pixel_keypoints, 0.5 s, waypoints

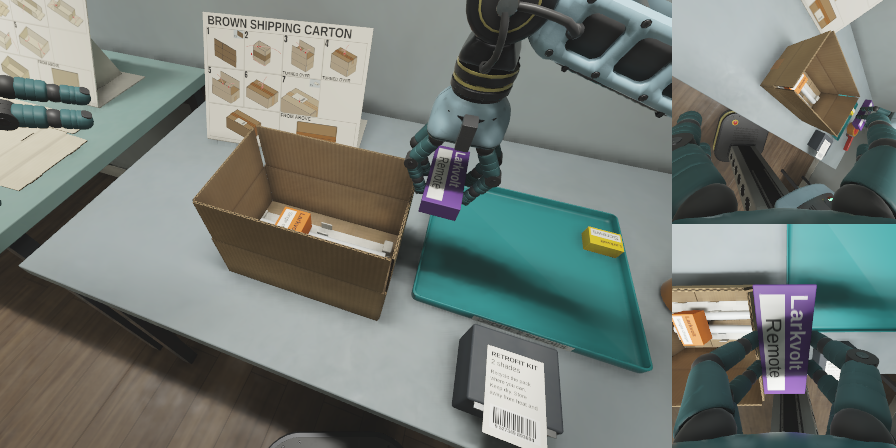R 151 -59 435, 1 62 78, 94 26 -22, 43, tips 19 -29 130, 19 30 131, -19 30 131, -19 -29 131. L -301 -56 321, 46 25 85, 78 -57 -26, 112, tips 19 87 118, 19 -86 119, -19 -88 118, -19 88 118. Base. Head 0 52. Camera 548, 0 -62 -79

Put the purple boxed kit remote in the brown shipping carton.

R484302539473415527503426536t500521494i500468488m500467488r500532488 L081316500242354500173472500t500501500i500498500m500500500r500500500 B500500500
